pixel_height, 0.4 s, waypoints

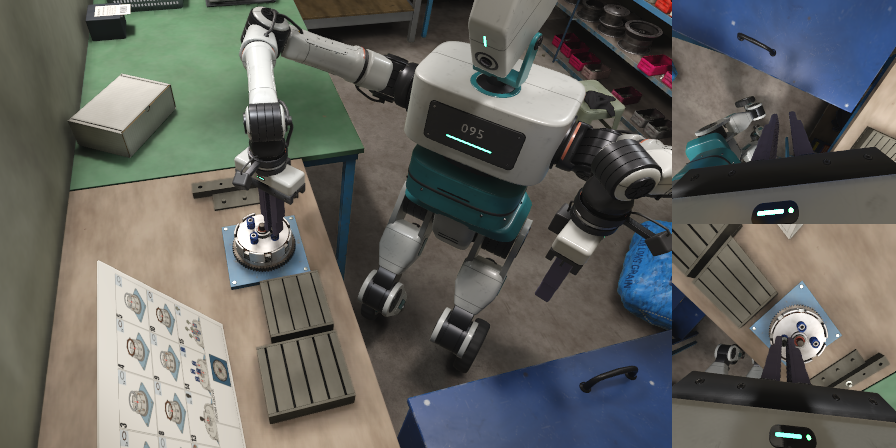R -93 747 659, 0 100 0, -83 1 55, 9. L 382 648 456, 0 100 0, -67 0 -74, 20. Base. Camera 855, 3 74 67, 100 -5 0

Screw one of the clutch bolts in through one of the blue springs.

R272225107500573500491 L548286206 B500500500
